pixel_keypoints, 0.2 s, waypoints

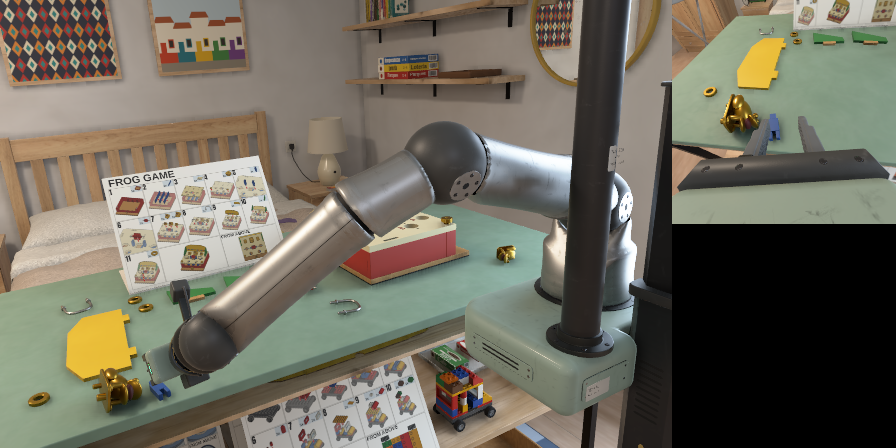R -262 224 834, -47 35 81, 80 -23 56, 40. Base. Camera 502, -7 -95 -29

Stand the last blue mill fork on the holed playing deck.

R352714486315739487351717488 B500499500
